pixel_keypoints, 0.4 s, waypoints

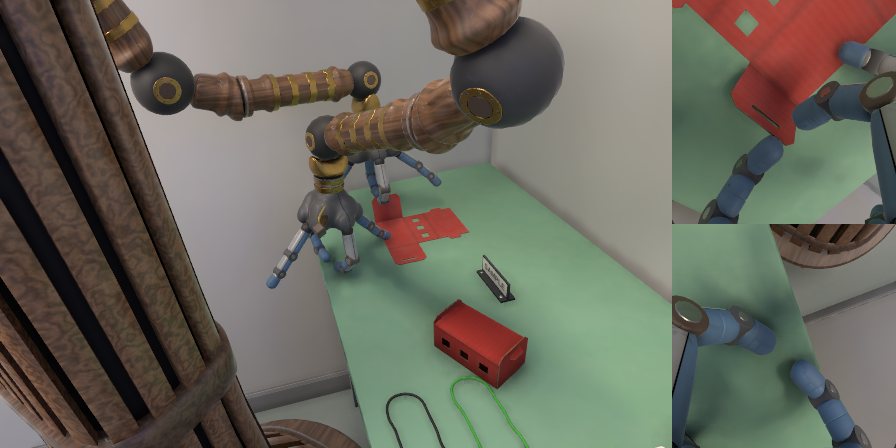R -8 89 954, 3 89 46, -58 -36 73, 25, tips 0 -22 163, 145 0 159, 0 22 163, -151 -2 152. L 107 -57 1072, 17 92 35, 15 33 -93, 19, tips 0 23 163, 145 0 157, -1 -16 157, -146 0 157. Base. Camera 576, -13 -84 -52

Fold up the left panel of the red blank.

R495488506502570498489555503t500500499i502500499m500500500r504505502 L545400478554477468549470476t500500500i500500500m501497506r501500500 B500500500
